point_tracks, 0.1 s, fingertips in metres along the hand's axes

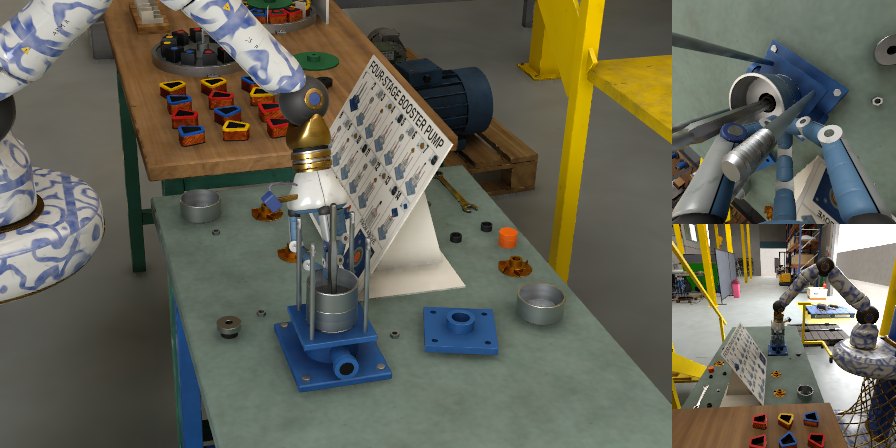R -14 67 1649, 13 99 10, -25 -6 97, 2, tips 0 -12 147, 6 5 145, -5 5 146. Base. Camera 958, 2 -88 -47
0: (314.7, 188.2, 1.637)
1: (327.2, 268.8, 1.638)
2: (323.6, 267.3, 1.659)
3 thumb: (0.000, -0.012, 0.147)
4 index: (0.006, 0.005, 0.145)
5 middle: (-0.005, 0.005, 0.146)
base: (0.000, 0.000, 0.000)

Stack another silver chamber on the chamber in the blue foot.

0: (313.3, 189.6, 1.645)
1: (326.0, 269.9, 1.643)
2: (322.7, 269.0, 1.662)
3 thumb: (0.000, -0.006, 0.144)
4 index: (0.001, 0.001, 0.142)
5 middle: (0.001, 0.001, 0.142)
